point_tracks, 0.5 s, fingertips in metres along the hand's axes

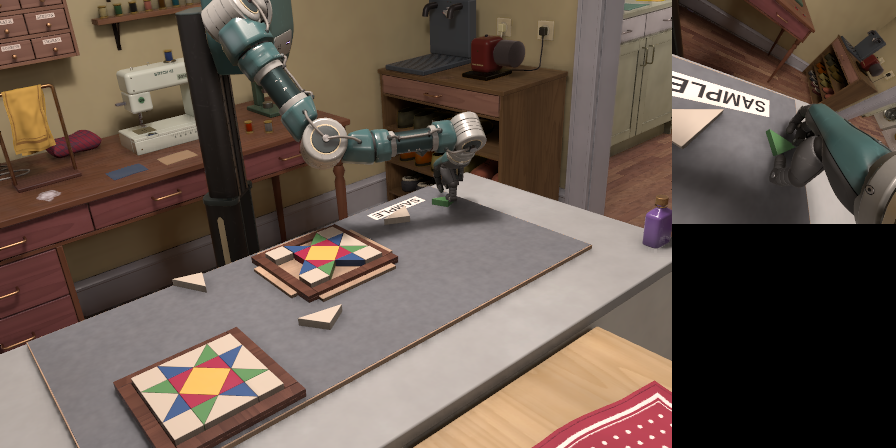R 272 -66 1578, 9 90 43, -20 -41 89, 23, tips 17 21 106, 17 73 107, 6 43 75, -10 40 66, -21 39 59. Base. Camera 664, -9 -90 -42
0: (443.8, 150.7, 1.526)
1: (447.6, 199.6, 1.559)
2: (441.6, 193.3, 1.597)
3 thumb: (0.017, 0.021, 0.106)
4 index: (0.017, 0.073, 0.107)
5 middle: (0.006, 0.043, 0.075)
6 ring: (-0.010, 0.040, 0.066)
7 little: (-0.021, 0.039, 0.059)
base: (0.000, 0.000, 0.000)

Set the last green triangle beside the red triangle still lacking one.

0: (443.6, 155.0, 1.530)
1: (447.5, 203.7, 1.563)
2: (441.3, 197.3, 1.601)
